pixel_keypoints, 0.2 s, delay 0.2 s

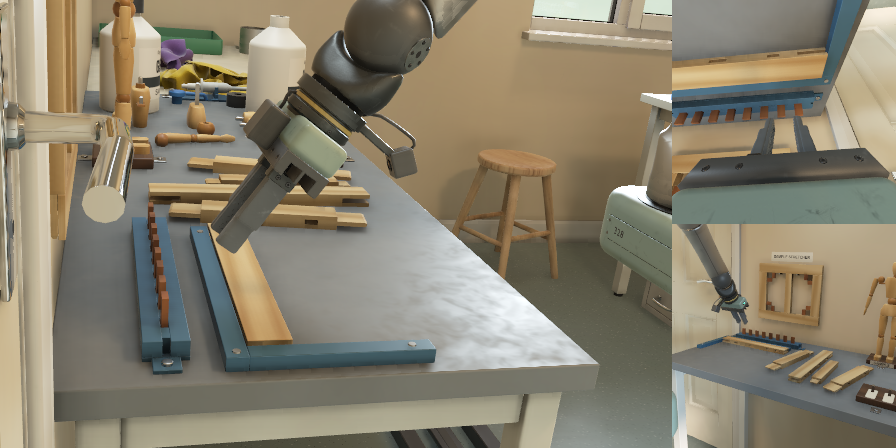R -95 5 726, -63 77 10, 26 33 -91, 27. Camera 1121, 9 -94 -32

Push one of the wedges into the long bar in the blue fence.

R465371504379512504386539504
